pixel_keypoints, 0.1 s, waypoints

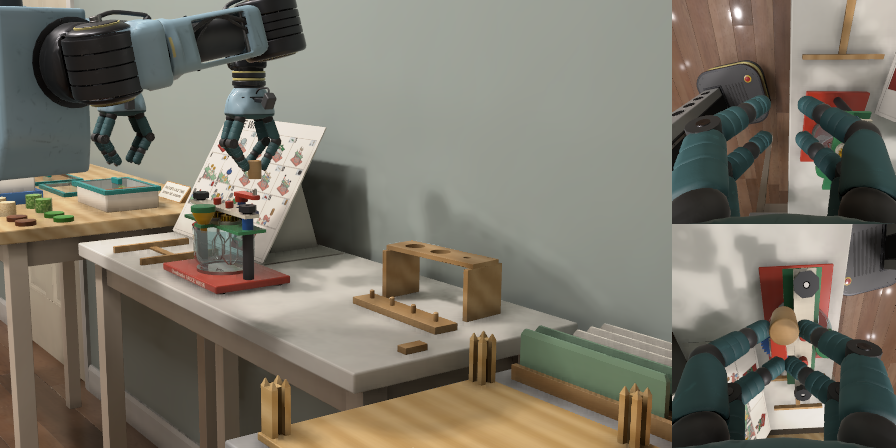R -155 -111 1771, 0 99 16, -86 8 -51, 19, tips 19 -17 131, 19 18 131, -19 7 128, -19 -6 128. L -401 -127 1859, 0 98 18, 84 -10 54, 22, tips 19 19 131, 19 -19 131, -19 -19 131, -19 19 131. Base. Camera 430, 0 -98 -18

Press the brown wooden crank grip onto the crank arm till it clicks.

R408302517415400515403400520t500507498i500489496m500497499r500503498 L286303500300398501277400499t500501500i500500500m500500500r500499500
